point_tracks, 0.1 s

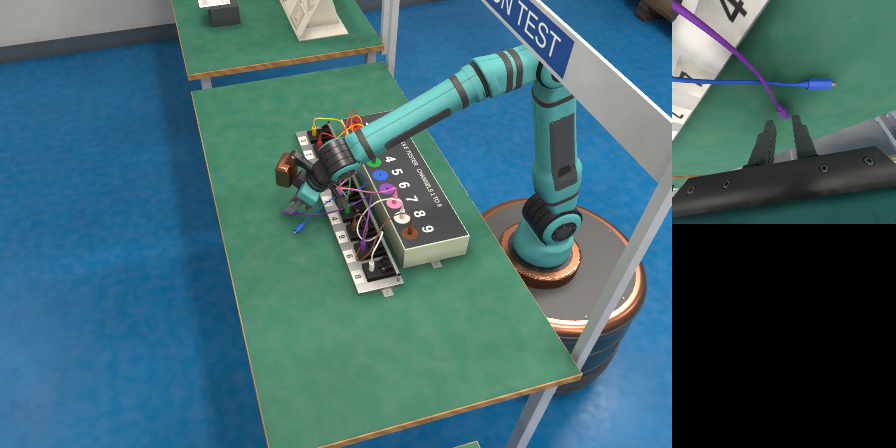R -114 -50 1607, -54 46 71, -27 70 -66, 24. Base. Camera 1962, 0 -69 -72
0: (315.2, 180.8, 1.522)
1: (294.3, 198.4, 1.621)
2: (289.0, 209.6, 1.592)
base: (0.000, 0.000, 0.000)

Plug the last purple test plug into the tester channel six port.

0: (317.7, 188.9, 1.538)
1: (294.4, 204.4, 1.634)
2: (289.2, 215.5, 1.605)
